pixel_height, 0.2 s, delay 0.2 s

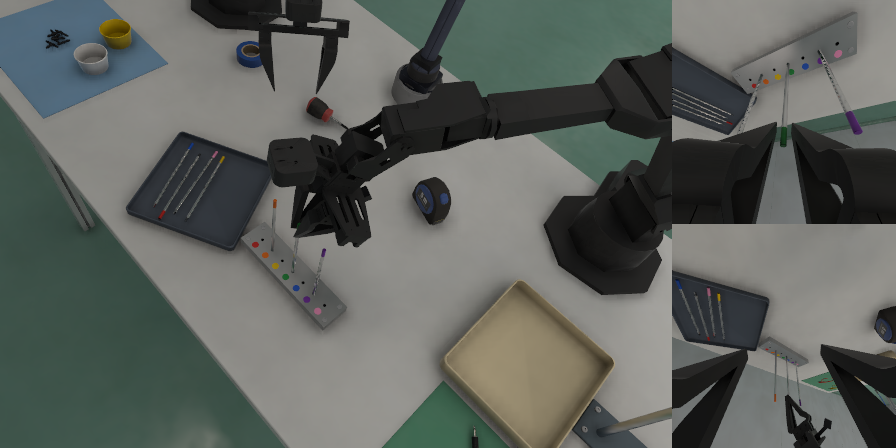R 10 546 603, 3 84 -54, 100 0 6, 66. L 25 564 347, -47 87 -13, 29 2 -96, 13. Camera 713, 11 84 53, 99 -14 0

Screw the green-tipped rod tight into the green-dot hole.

R295084167500500500500 L295233134499421497499
